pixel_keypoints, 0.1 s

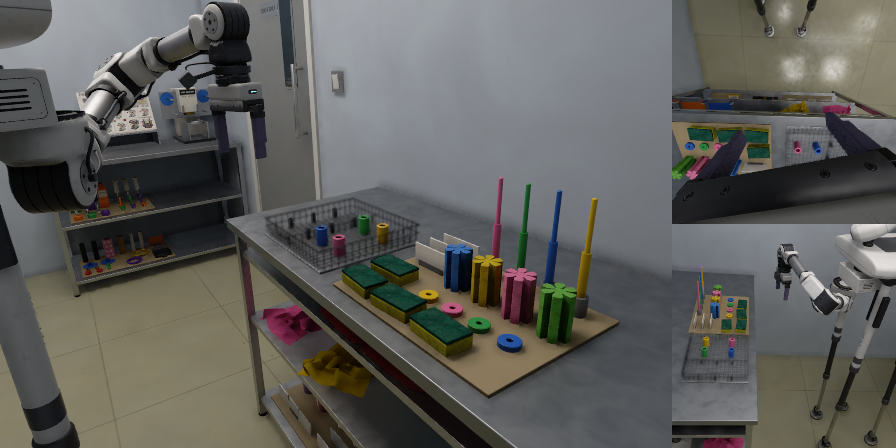R -182 -145 879, 5 94 33, -72 -20 66, 110. Base. Camera 471, -5 -94 -33

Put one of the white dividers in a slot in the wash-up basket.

R397290500426391500387383500 B546470460
